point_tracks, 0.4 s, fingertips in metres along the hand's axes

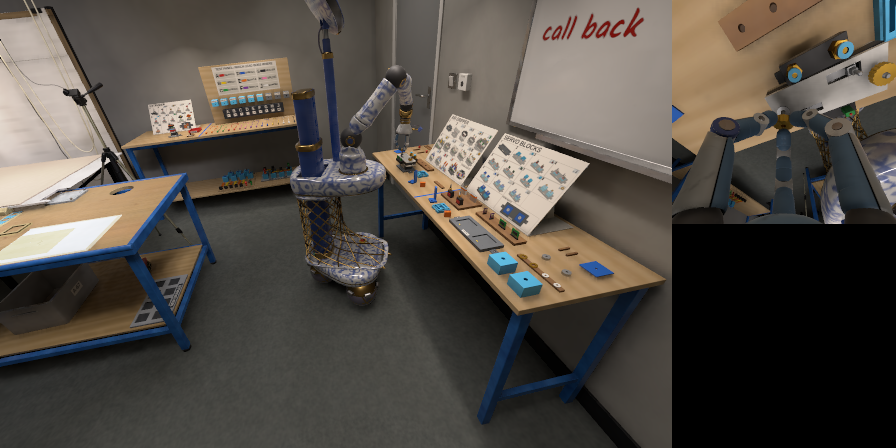R 407 -461 1735, 4 84 54, -71 40 -57, 16, tips 0 -17 146, 14 8 146, -13 7 146. Base. Camera 1392, -9 -84 -53
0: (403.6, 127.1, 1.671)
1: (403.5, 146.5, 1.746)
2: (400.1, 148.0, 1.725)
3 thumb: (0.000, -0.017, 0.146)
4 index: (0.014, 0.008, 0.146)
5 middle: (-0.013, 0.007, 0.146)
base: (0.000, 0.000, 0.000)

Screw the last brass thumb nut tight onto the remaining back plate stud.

0: (402.7, 128.1, 1.676)
1: (402.2, 147.7, 1.747)
2: (400.2, 148.5, 1.735)
3 thumb: (0.000, -0.015, 0.145)
4 index: (0.011, 0.005, 0.144)
5 middle: (-0.010, 0.005, 0.144)
